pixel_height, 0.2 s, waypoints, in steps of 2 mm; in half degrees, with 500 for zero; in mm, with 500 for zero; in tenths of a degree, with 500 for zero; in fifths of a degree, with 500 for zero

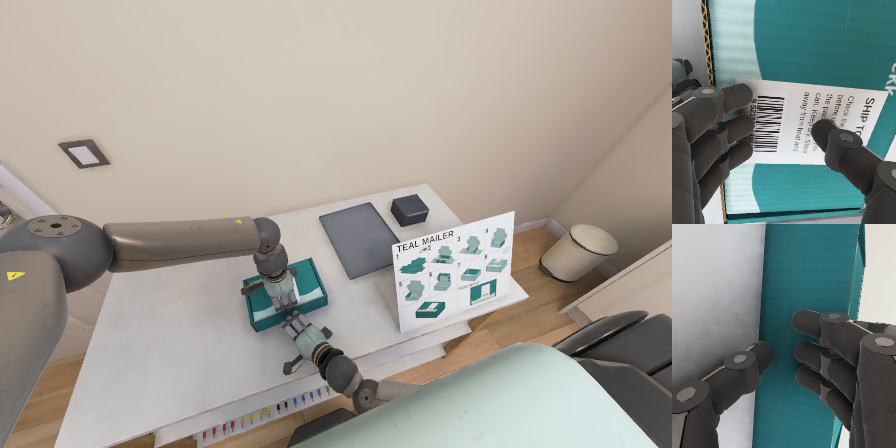R -135 757 289, -64 41 65, -28 -91 29, 13, tips 0 -16 145, 23 15 147, 0 15 146, -23 15 147. L -164 702 364, -6 99 13, -39 -14 91, 40, tips 0 29 145, 23 -30 147, 0 -29 147, -23 -30 147. Base. Head -20 47. Camera 1597, 0 73 68, 100 0 0

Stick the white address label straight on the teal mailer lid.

R309318440490510494505t500497500i500502499m500501500r500503500 L260288477505510495505t500503500i500498500m500498500r500499499 B500500500 E503500
